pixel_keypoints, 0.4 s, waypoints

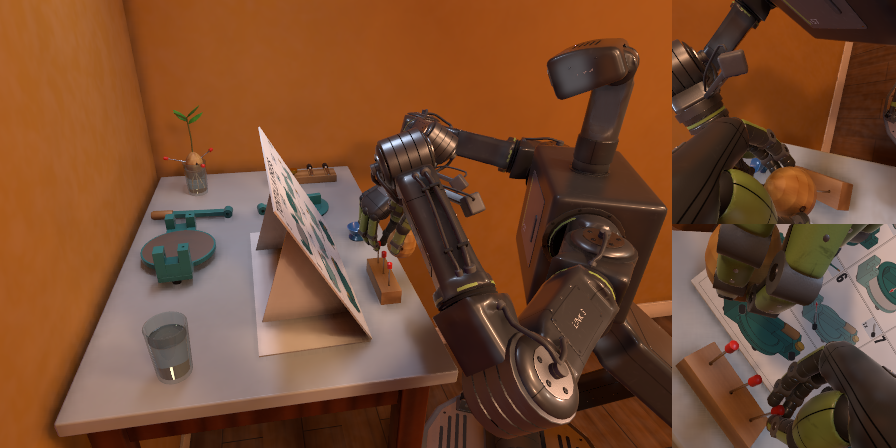R 86 35 917, -8 80 60, -88 22 -41, 3, tips 15 37 124, 24 56 125, 6 53 126, -10 40 66, -21 39 60. L 117 26 778, -21 76 61, -54 44 -72, 41, tips 15 -16 124, 24 -72 125, 6 -73 125, -10 -43 56, -22 -42 51. Base. Camera 547, 0 -88 -47

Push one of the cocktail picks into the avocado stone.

R550447498545521497538524500t501508498i499494499m500499498r500500495l501500497 L590435500561531507572512493t501487498i499506499m500506498r500500500l500500500 B500500500
